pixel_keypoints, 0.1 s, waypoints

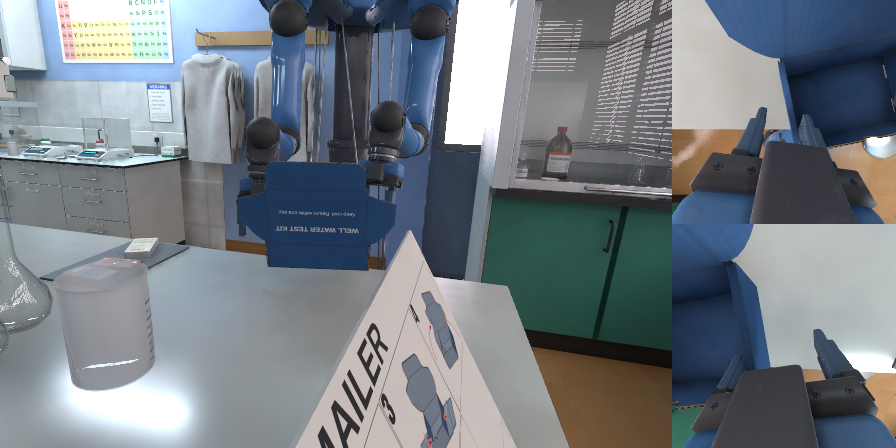R -173 17 918, -3 99 12, -100 -3 3, 81. L 85 -15 879, -14 99 2, -91 -13 39, 48. Base. Camera 1167, 3 -96 -26

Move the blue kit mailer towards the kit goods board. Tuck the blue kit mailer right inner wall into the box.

R424433501444510501404509501 L545410499527488498553492500 B500500500
